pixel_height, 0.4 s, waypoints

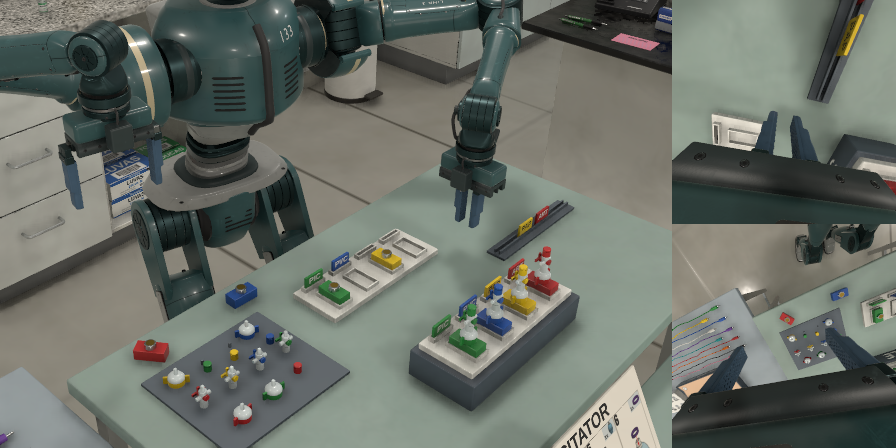R -303 657 1092, 0 100 0, 81 0 59, 110. L 252 875 1361, 0 100 -1, 74 0 -68, 20. Base. Camera 946, 1 55 84, 100 -1 0

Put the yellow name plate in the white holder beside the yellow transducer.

R116186289 L525208065500500500500 B500500500
